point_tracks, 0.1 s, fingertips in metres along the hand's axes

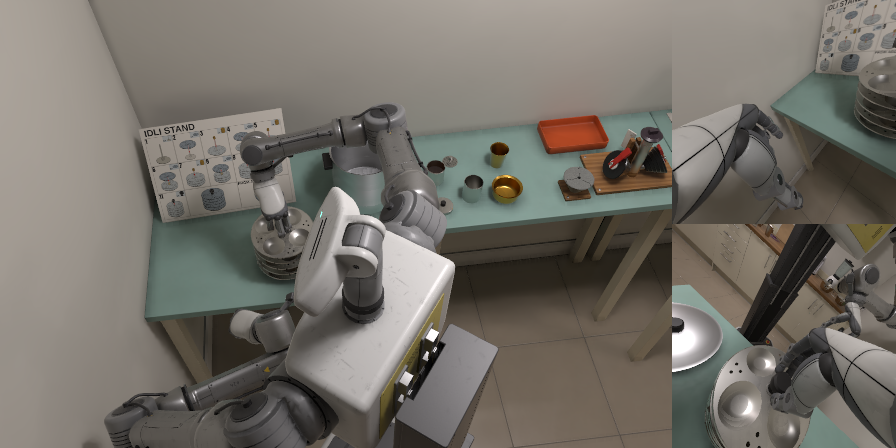R -149 1 1724, 4 58 81, 30 77 -57, 29, tips 14 26 134, 26 70 136, 7 72 136, -11 43 71. L -197 261 1575, 13 36 92, 94 25 -23, 61, tips 10 1 134, 16 -103 136, 7 -47 80, -11 -44 71. Base. Camera 1564, -5 -59 -81
0: (275.2, 196.3, 1.627)
1: (278.3, 216.6, 1.738)
2: (282.7, 230.4, 1.710)
3 thumb: (0.014, 0.026, 0.134)
4 index: (0.026, 0.070, 0.136)
5 middle: (0.007, 0.072, 0.136)
6 ring: (-0.011, 0.043, 0.071)
10: (243.4, 316.3, 1.464)
11: (271.0, 331.9, 1.566)
12: (241.6, 322.6, 1.584)
13 thumb: (0.010, 0.001, 0.134)
14 index: (0.016, -0.103, 0.136)
15 middle: (0.007, -0.047, 0.080)
16 ring: (-0.011, -0.044, 0.071)
base: (0.000, 0.000, 0.000)

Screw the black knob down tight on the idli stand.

0: (275.1, 196.4, 1.627)
1: (278.8, 218.7, 1.734)
2: (281.9, 228.3, 1.715)
3 thumb: (0.014, 0.030, 0.134)
4 index: (0.025, 0.069, 0.136)
5 middle: (0.007, 0.068, 0.135)
10: (243.2, 316.3, 1.464)
11: (270.7, 331.9, 1.566)
12: (241.4, 322.6, 1.585)
13 thumb: (0.010, 0.002, 0.134)
14 index: (0.016, -0.104, 0.136)
15 middle: (0.007, -0.047, 0.081)
16 ring: (-0.011, -0.044, 0.072)
